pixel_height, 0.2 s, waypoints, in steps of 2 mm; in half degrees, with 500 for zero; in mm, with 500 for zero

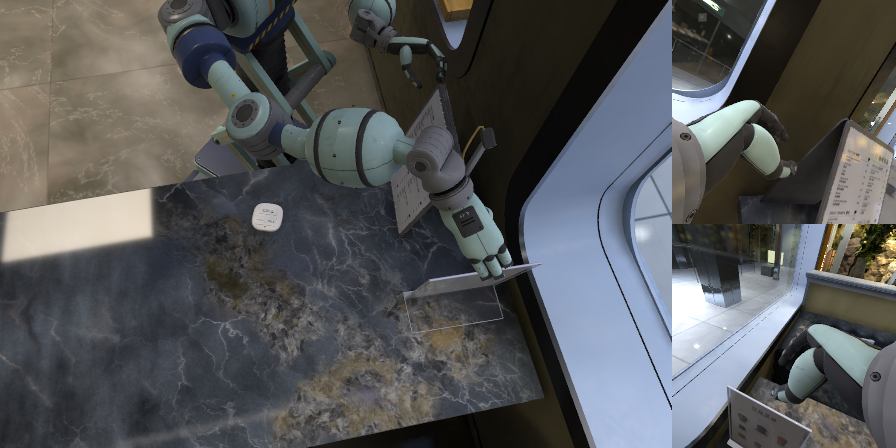R 262 816 327, 44 90 6, 28 -7 -96, 34, tips 15 22 124, 21 71 126, 4 71 125, -12 72 122. L 224 1031 851, 32 29 -90, -92 33 -22, 34, tips 15 -22 124, 21 -71 125, 4 -71 125, -12 -72 122. Camera 1998, 0 91 41, 100 0 0

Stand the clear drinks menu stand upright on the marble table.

R494248591500500500501t500500500i500501500m500499500r500500500 L428079484500500500501t500501500i500500500m500500500r500500500
